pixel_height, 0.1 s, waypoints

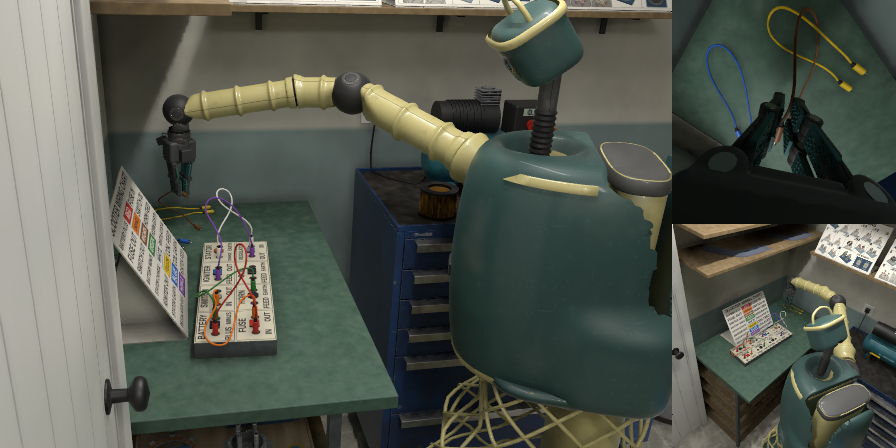R -429 685 1881, -4 100 5, 79 1 62, 11. Base. Camera 813, 1 38 92, 100 -4 0

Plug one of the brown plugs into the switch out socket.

R180171173509501506497 B500500501
